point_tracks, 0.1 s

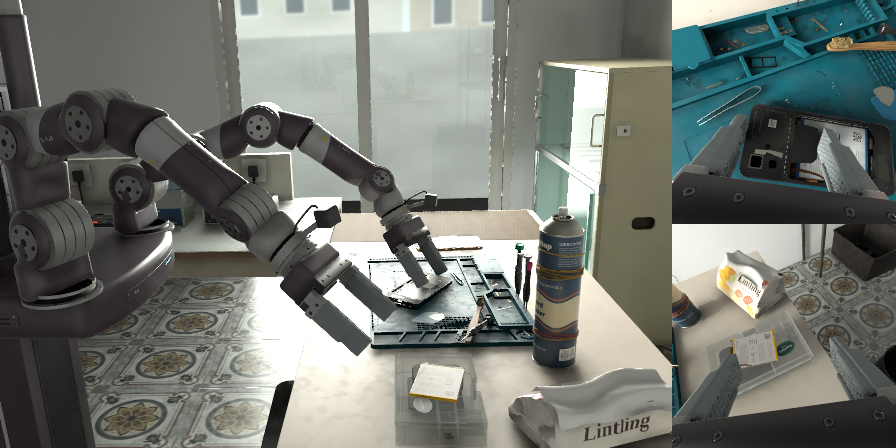R 47 131 800, 75 65 -12, -38 27 -88, 94. L 198 106 1284, 50 86 -13, -59 22 -78, 77. Camera 496, -4 -96 -28
0: (302.9, 262.7, 0.815)
1: (384.4, 306.3, 0.850)
2: (355.5, 342.9, 0.750)
10: (400.0, 224.4, 1.300)
11: (418.4, 280.1, 1.246)
12: (439.8, 267.0, 1.321)

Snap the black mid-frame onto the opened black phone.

0: (302.9, 262.7, 0.815)
1: (384.4, 306.2, 0.850)
2: (355.4, 342.8, 0.750)
10: (398.1, 225.1, 1.300)
11: (417.4, 280.4, 1.247)
12: (437.8, 267.7, 1.319)
